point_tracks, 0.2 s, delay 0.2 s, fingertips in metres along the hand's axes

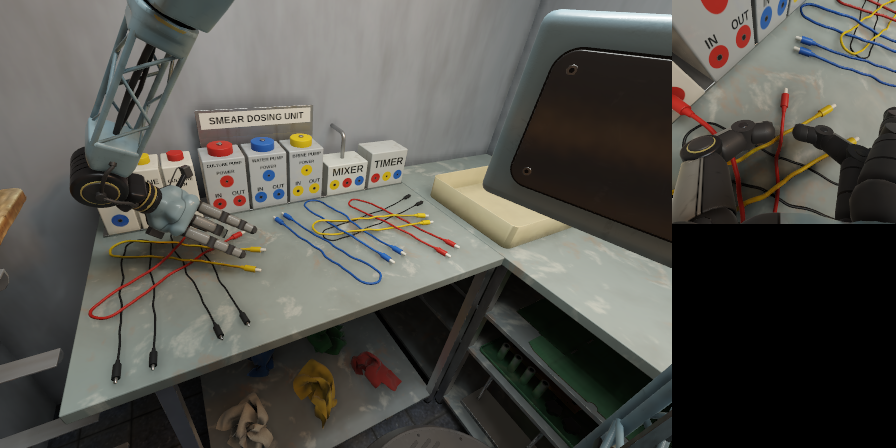R -305 15 783, 39 35 85, 84 23 -48, 21, tips 0 -23 158, 30 125 157, 0 21 160, -30 124 157. Camera 1332, 7 -82 -56
0: (173.4, 210.5, 0.681)
1: (207.9, 227.0, 0.793)
2: (218.6, 231.0, 0.773)
3 thumb: (0.000, -0.023, 0.158)
4 index: (0.030, 0.125, 0.157)
5 middle: (0.000, 0.021, 0.160)
6 ring: (-0.030, 0.124, 0.157)

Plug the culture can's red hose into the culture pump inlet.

0: (195.6, 211.3, 0.731)
1: (224.7, 229.7, 0.840)
2: (234.4, 234.3, 0.819)
3 thumb: (0.000, -0.023, 0.159)
6 ring: (-0.030, 0.125, 0.157)
